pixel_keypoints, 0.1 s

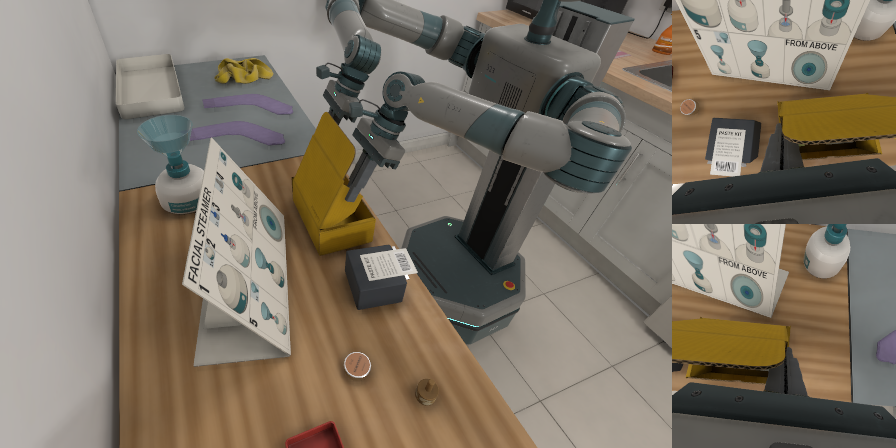R -43 -203 1029, -41 75 52, -32 -65 68, 2. L 33 -68 894, -40 76 52, -41 -65 64, 2. Base. Camera 742, 3 -72 -69

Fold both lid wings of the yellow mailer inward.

R518344546492398527490394521 L554408552520462525523468530 B500500500
